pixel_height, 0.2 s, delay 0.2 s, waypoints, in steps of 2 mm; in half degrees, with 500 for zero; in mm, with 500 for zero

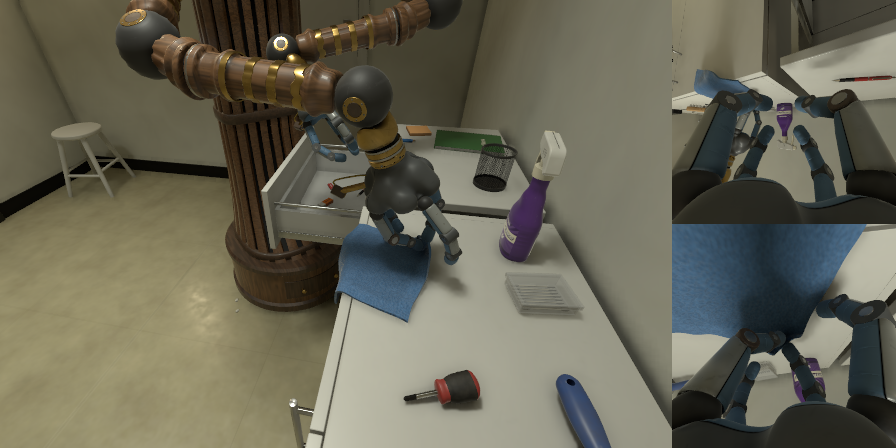R 156 381 473, 42 91 0, 79 -37 49, 1, tips 0 -10 178, 72 0 179, -2 11 175, -72 0 178. L 38 308 741, 59 64 -49, 10 54 83, 50, tips 0 35 179, 35 0 179, 0 -35 179, -35 0 179. Camera 1223, 0 59 81, 100 1 0

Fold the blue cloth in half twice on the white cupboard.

R438228421501505500499t500512493i500500500m502486492r500500500 L352145457500500500501t500500501i501501500m500500500r500500500
